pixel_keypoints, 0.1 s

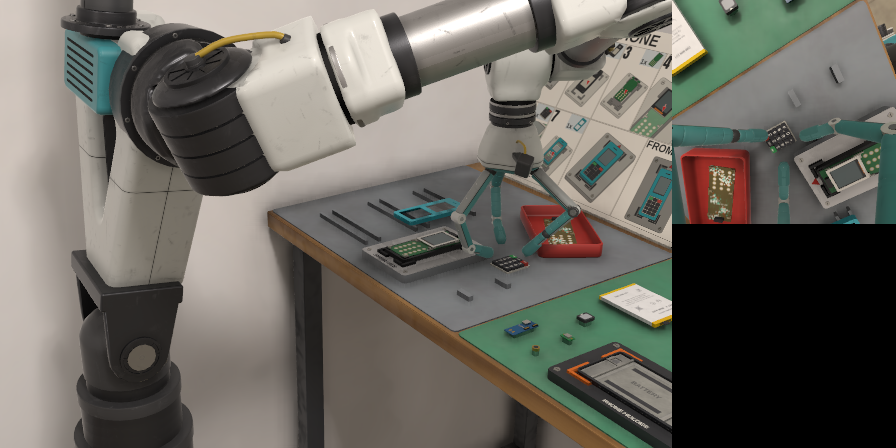R 232 57 1238, 2 93 37, -88 -16 45, 46, tips 0 -30 167, 25 14 167, -26 14 167. Camera 537, -1 -92 -39

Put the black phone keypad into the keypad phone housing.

R674448501692575502649563500t500500500i500500500m500500500
